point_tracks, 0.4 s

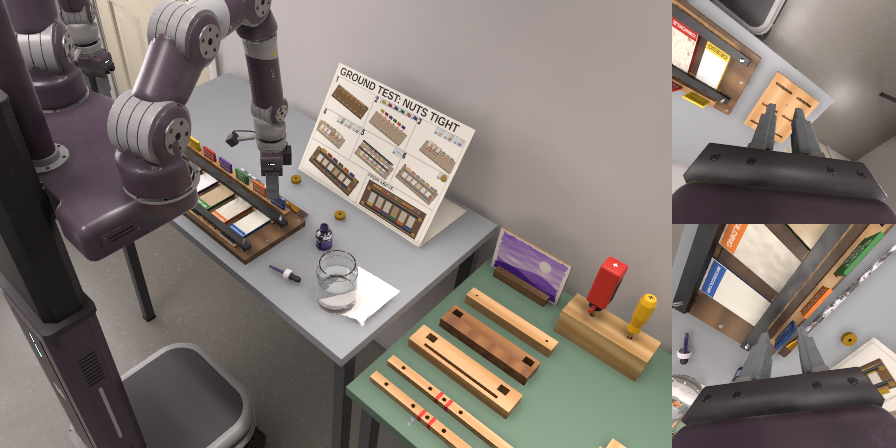R -152 -87 1457, -4 73 68, -9 -68 73, 37. L -604 -327 1561, -2 74 67, -94 -23 23, 25. Base. Camera 1828, 2 -74 -68
0: (270.2, 146.0, 1.375)
1: (271.9, 194.6, 1.436)
2: (271.6, 179.5, 1.477)
10: (87.8, 52.4, 1.480)
11: (92.4, 94.1, 1.566)
12: (107.2, 97.3, 1.556)
base: (0.000, 0.000, 0.000)

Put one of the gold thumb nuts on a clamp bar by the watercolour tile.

0: (319.1, 150.8, 1.373)
1: (325.9, 198.9, 1.436)
2: (311.3, 184.2, 1.474)
10: (87.9, 52.3, 1.480)
11: (92.4, 94.1, 1.566)
12: (107.3, 97.3, 1.556)
